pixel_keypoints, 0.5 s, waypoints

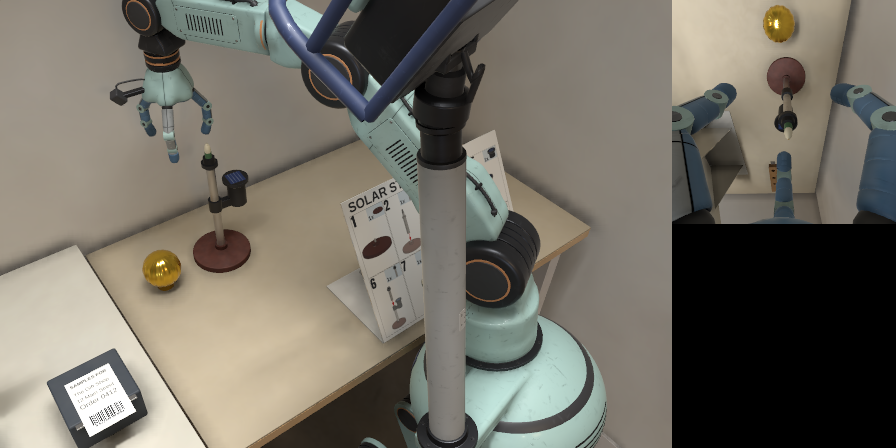R -299 -164 1190, -2 75 67, -10 -66 74, 100, tips 0 -59 147, 50 29 147, -50 29 147. Base. Camera 1020, 2 -74 -67

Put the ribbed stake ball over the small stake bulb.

R302373520336471532293433504t500499500i501501500m499501500 B500500500
